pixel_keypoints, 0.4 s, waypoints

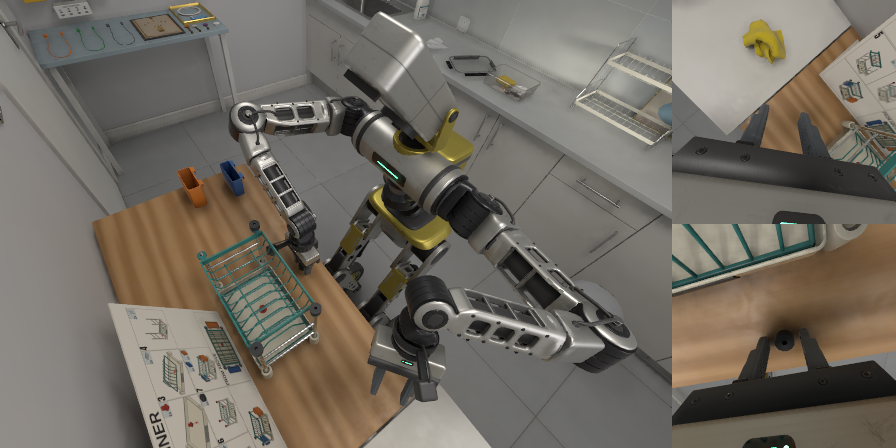R -102 126 949, -7 60 79, -59 -67 45, 42. L 94 292 541, -19 86 47, -95 -28 14, 42. Base. Camera 852, 7 -60 -79

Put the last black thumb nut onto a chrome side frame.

R465527500468563510465556490 L573678500 B500500500
